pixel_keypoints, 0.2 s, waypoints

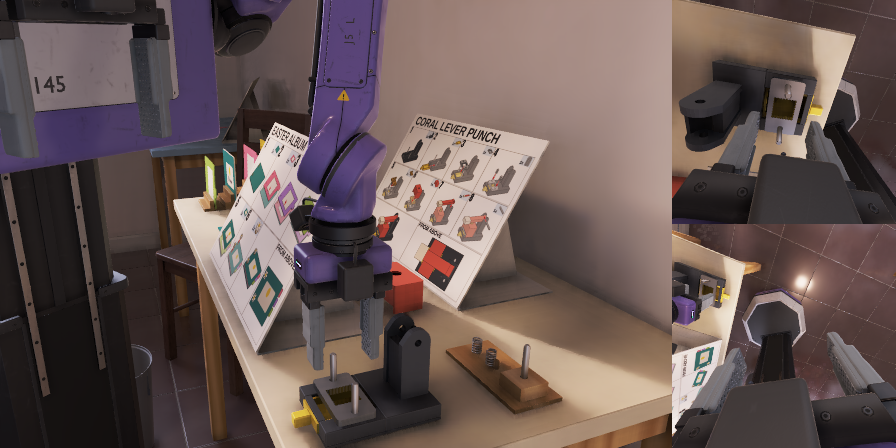R -176 -69 412, 1 95 30, -61 24 -75, 94. L 8 138 629, 1 96 29, -94 11 -33, 54. Base. Camera 1190, -1 -95 -30

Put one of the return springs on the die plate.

R234113500 L507501488487661497527650484 B500500500
